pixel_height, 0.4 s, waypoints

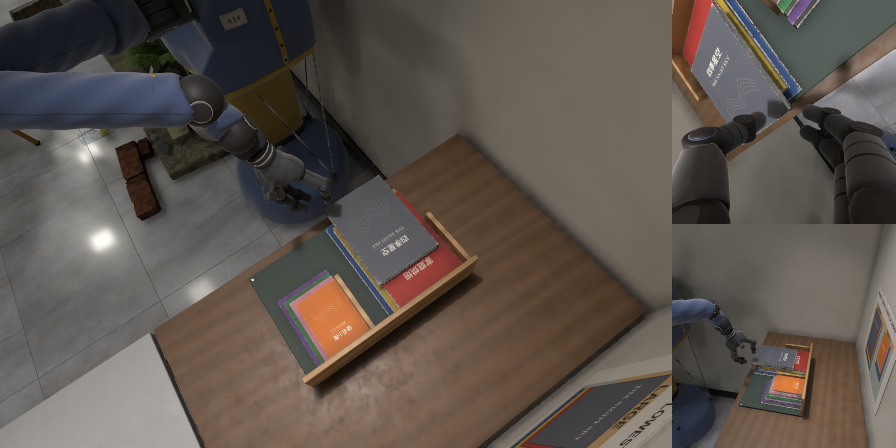R -141 862 480, 45 89 -10, -87 46 17, 46, tips 0 -35 177, 15 33 178, -15 33 178. Base. Camera 992, -9 90 43, 99 10 0

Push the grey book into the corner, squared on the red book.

R330205110500500500501t500500500i500501500m500501500 B500500500
